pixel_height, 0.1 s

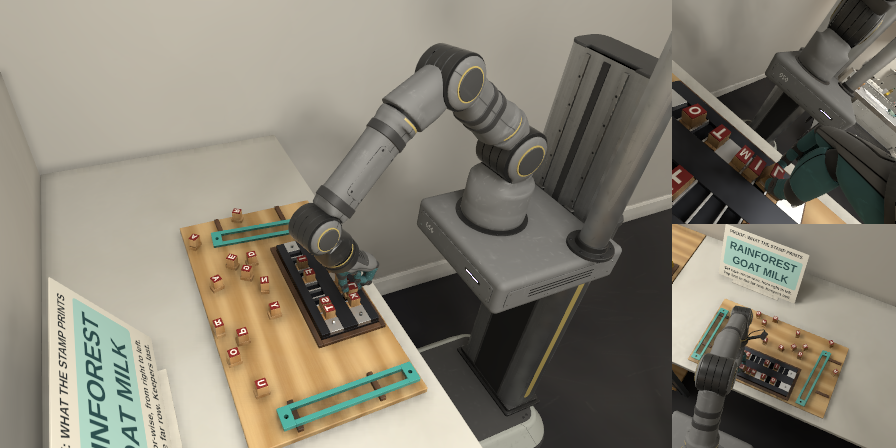R 63 692 666, -12 99 9, 92 8 38, 6, tips 14 26 104, 14 52 105, 6 38 53. Base. Camera 754, 3 63 77, 100 -5 0

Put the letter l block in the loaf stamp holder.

R353287058499500498494t501512497i502488496m500500500 B500500500
